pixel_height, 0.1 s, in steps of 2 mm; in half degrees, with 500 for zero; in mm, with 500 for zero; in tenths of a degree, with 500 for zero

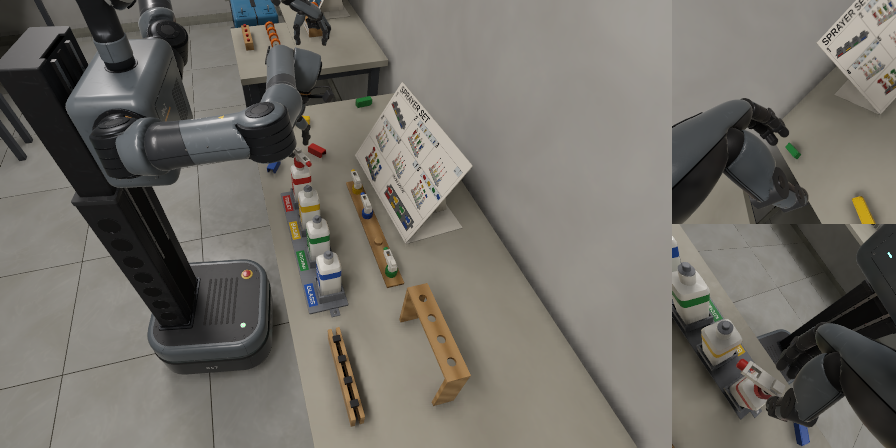R -108 730 904, 20 97 15, -79 25 -57, 34, tips 17 21 123, 26 72 124, 6 72 125, -13 40 67. L -82 639 1341, 0 100 0, -100 0 -8, 68, tips 17 -4 124, 27 -89 125, 6 -89 125, -13 -41 66. Base. Camera 1720, 0 76 65, 100 0 0

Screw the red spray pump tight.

R298150487500503500492t500503500i500497500m500496500r500500500 L310039541500500500501t500501500i500500500m500500500r500500499 B500500500
